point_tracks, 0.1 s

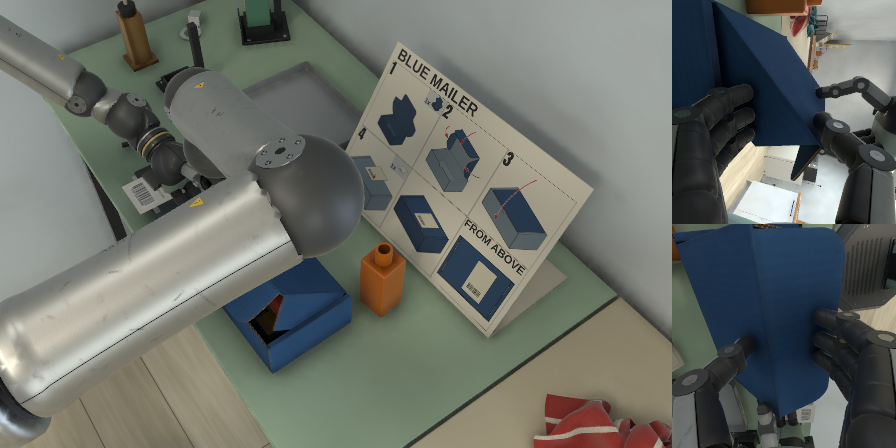R -141 50 1059, 2 61 79, -80 48 -36, 56, tips 0 -37 145, 23 36 147, 0 36 147, -23 36 147. L -183 -16 1156, 69 70 -20, 14 -39 -91, 55, tips 0 37 145, 23 -36 147, 0 -36 146, -23 -36 146. Base. Camera 1041, 0 -62 -79
0: (227.4, 204.8, 0.965)
1: (260.2, 244.1, 1.073)
2: (216.4, 270.0, 1.046)
3: (0.000, -0.037, 0.145)
4: (0.023, 0.036, 0.147)
5: (0.000, 0.036, 0.147)
6: (-0.023, 0.036, 0.147)
10: (171.9, 161.5, 1.180)
11: (220.3, 202.9, 1.122)
12: (220.5, 222.2, 1.190)
13: (0.000, 0.037, 0.145)
14: (0.023, -0.036, 0.147)
15: (0.000, -0.036, 0.146)
16: (-0.023, -0.036, 0.146)
base: (0.000, 0.000, 0.000)

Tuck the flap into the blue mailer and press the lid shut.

0: (227.5, 205.1, 0.965)
1: (260.2, 244.3, 1.073)
2: (216.4, 270.2, 1.046)
3: (0.000, -0.038, 0.145)
10: (167.6, 155.2, 1.176)
11: (216.5, 196.0, 1.119)
12: (216.7, 215.6, 1.187)
13: (0.000, 0.036, 0.145)
15: (0.000, -0.035, 0.146)
16: (-0.023, -0.036, 0.147)
